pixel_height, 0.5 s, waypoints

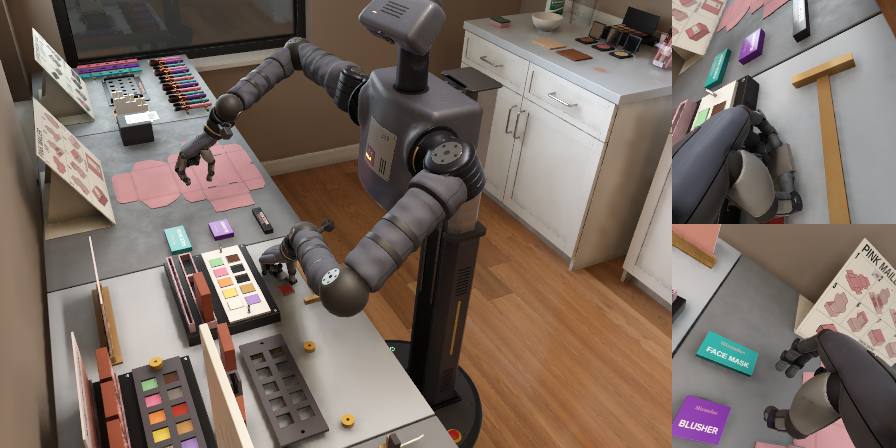R -376 856 1478, 0 100 0, -97 0 -24, 42, tips 15 18 124, 23 75 126, 6 75 126, -10 41 66, -21 39 59. L -132 1024 1246, 0 100 0, 73 0 -68, 16, tips 17 -25 106, 17 -69 107, 6 -44 69, -10 -40 61, -21 -40 55. Base. Camera 1019, 1 56 83, 100 -1 0

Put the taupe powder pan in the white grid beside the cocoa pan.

R197177163t500500500i500500500r500500500l500500500 L280273011500500500485t501497500i500504499m500499496r499498497l500499498 B500500500
